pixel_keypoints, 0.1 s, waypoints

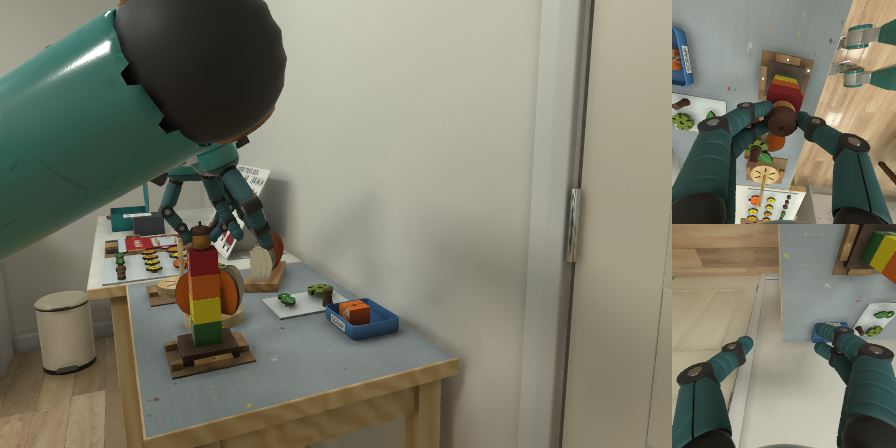R -106 9 608, 38 86 35, -46 -16 87, 69, tips 0 -44 145, 12 43 146, -12 43 147. L -222 15 777, 2 98 18, -84 11 -52, 22, tips 0 20 144, 12 -19 145, -12 -20 146. Base. Camera 361, -2 -98 -18

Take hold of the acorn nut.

R372381501428520497405500504t500500500i500500500m500500500 L358401501355513510372510491t500485494i500511496m500512496 B500500500
